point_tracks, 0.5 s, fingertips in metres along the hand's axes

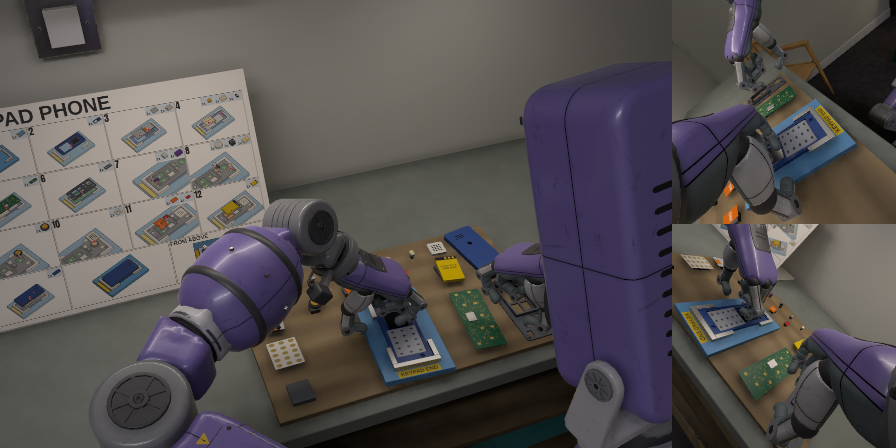R 238 124 983, 0 78 63, -65 -48 59, 26, tips 16 19 107, 16 75 108, 6 44 75, -10 40 66. L 61 146 996, -1 78 63, -96 17 -21, 24, tips 16 -20 107, 16 -74 107, 6 -44 74, -10 -40 66. Base. Camera 761, 0 -78 -63
0: (525.0, 247.0, 0.908)
1: (523.7, 323.4, 0.970)
2: (497.0, 304.7, 0.997)
3 thumb: (0.016, 0.019, 0.107)
4 index: (0.016, 0.075, 0.108)
5 middle: (0.006, 0.044, 0.075)
6 ring: (-0.010, 0.040, 0.066)
10: (383.3, 264.3, 0.920)
11: (364.0, 331.9, 0.991)
12: (394.3, 325.6, 1.001)
13 thumb: (0.016, -0.020, 0.107)
14 index: (0.016, -0.074, 0.107)
15 middle: (0.006, -0.044, 0.074)
16 ring: (-0.010, -0.040, 0.066)
base: (0.000, 0.000, 0.000)

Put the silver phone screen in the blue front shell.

0: (524.9, 246.9, 0.908)
1: (523.6, 323.3, 0.970)
2: (497.0, 304.7, 0.997)
3 thumb: (0.016, 0.018, 0.107)
10: (382.7, 255.6, 0.916)
11: (363.2, 324.1, 0.987)
12: (393.7, 317.8, 0.996)
13 thumb: (0.016, -0.019, 0.107)
14 index: (0.016, -0.074, 0.108)
15 middle: (0.006, -0.044, 0.073)
